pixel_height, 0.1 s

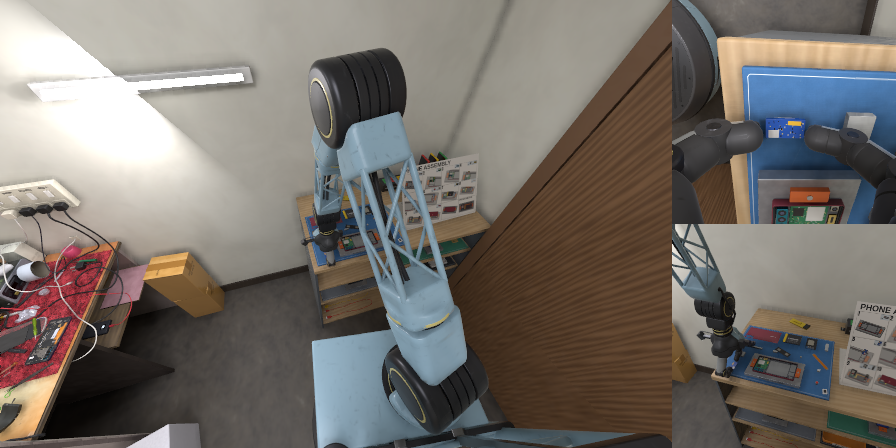R -39 830 546, -2 100 4, -27 -4 96, 33, tips 0 -29 158, 30 124 157, 0 27 160, -30 122 160. Camera 852, 0 75 66, 100 0 0

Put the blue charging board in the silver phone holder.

R326254019500500500501t500500500i500500500m500500500r500504496
